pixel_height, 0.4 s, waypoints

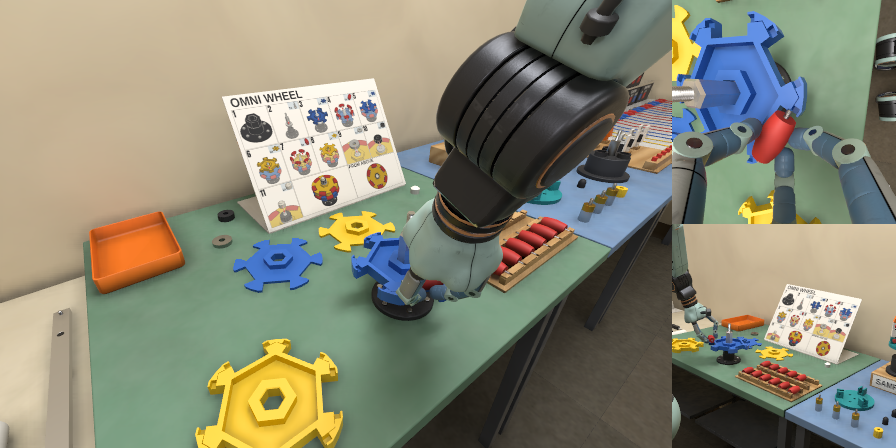R 108 275 305, -1 91 42, 9 42 -90, 20, tips 0 -30 148, 11 7 147, -10 6 147. Base. Camera 376, -1 51 86, 100 2 0

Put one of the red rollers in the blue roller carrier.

R425289094500500500485t500507498i498496498m502496498 B500500500
